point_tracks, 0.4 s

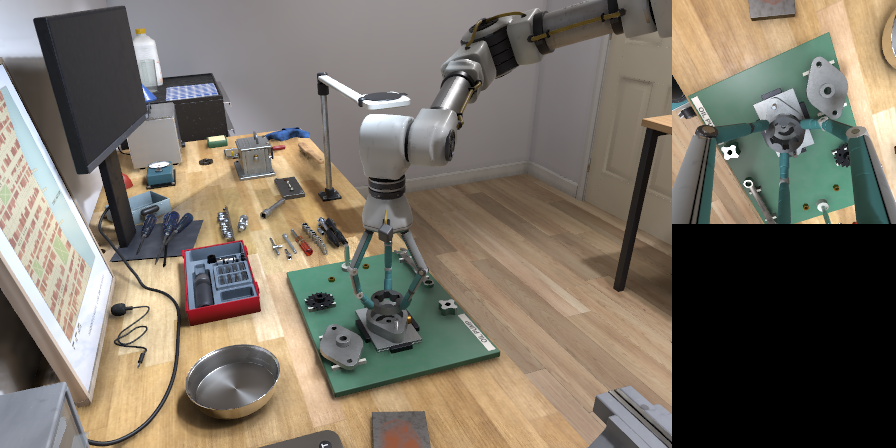R 93 132 924, 5 90 43, -80 -22 56, 53, tips 0 -32 199, 29 17 199, -29 17 199. Base. Camera 605, -5 -90 -43
0: (386.3, 237.3, 0.872)
1: (404.8, 303.2, 0.903)
2: (369.7, 291.0, 0.944)
3: (0.000, -0.032, 0.199)
4: (0.029, 0.017, 0.199)
5: (-0.029, 0.017, 0.199)
base: (0.000, 0.000, 0.000)

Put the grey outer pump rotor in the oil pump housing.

0: (385.9, 242.5, 0.878)
1: (400.7, 306.4, 0.914)
2: (372.9, 296.6, 0.946)
3: (0.000, -0.011, 0.194)
4: (0.003, 0.001, 0.191)
5: (-0.002, 0.001, 0.191)
